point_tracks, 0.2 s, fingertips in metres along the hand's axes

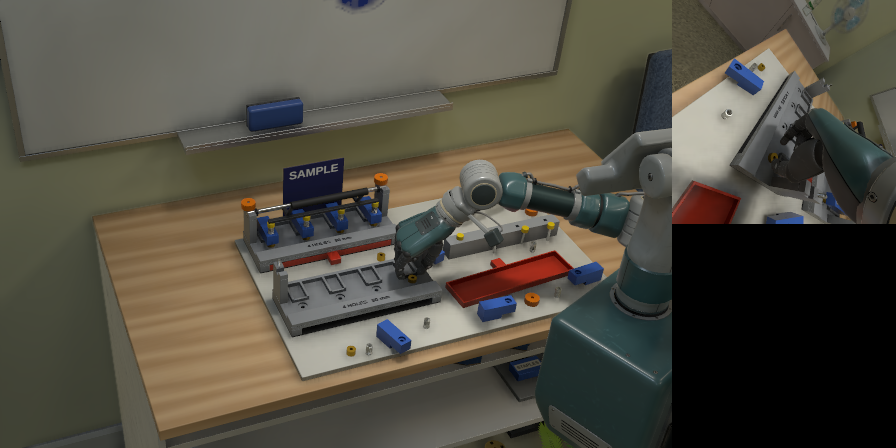R 143 90 1778, -12 66 74, -92 20 -33, 14, tips 15 27 125, 15 67 126, 6 43 67, -10 41 60, -22 40 54. Camera 1197, 4 -80 -60
0: (423.0, 229.2, 1.689)
1: (418.8, 268.6, 1.784)
2: (402.9, 272.5, 1.773)
3 thumb: (0.015, 0.027, 0.125)
4 index: (0.015, 0.067, 0.126)
5 middle: (0.006, 0.043, 0.067)
6 ring: (-0.010, 0.041, 0.060)
7 little: (-0.022, 0.040, 0.054)

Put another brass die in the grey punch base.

0: (411.5, 234.4, 1.662)
1: (407.5, 276.4, 1.753)
2: (392.5, 281.0, 1.740)
3 thumb: (0.016, 0.028, 0.125)
5 middle: (0.006, 0.043, 0.071)
6 ring: (-0.010, 0.040, 0.064)
7 little: (-0.022, 0.040, 0.057)
